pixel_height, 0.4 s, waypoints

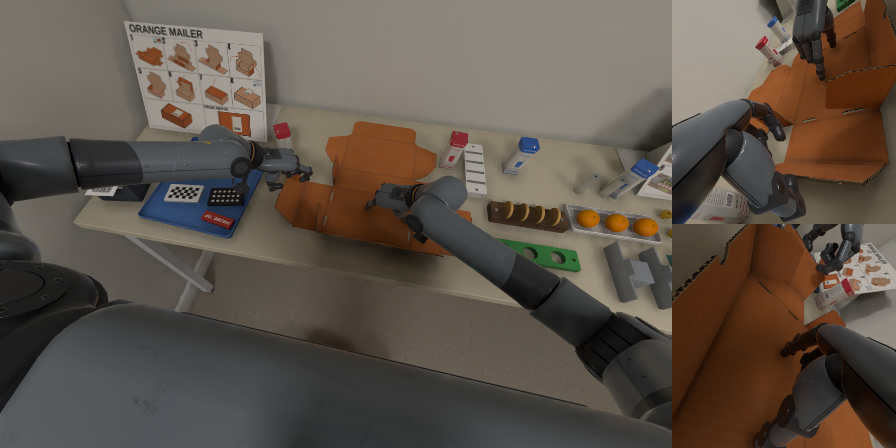R 140 654 418, 9 96 25, -88 -4 48, 67, tips 17 -11 122, 28 99 125, 6 44 75, -13 40 67. L -122 600 475, 7 99 11, -92 11 -39, 27, tips 19 -17 107, 27 -76 109, 6 -44 75, -13 -40 67. Base. Camera 672, 0 87 50, 100 0 0

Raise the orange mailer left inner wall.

R385215000497500498485t503503501i499491502m500500499r500500500 L300186073499530508501t500501500i500500500m500500500r500500501 B500500500
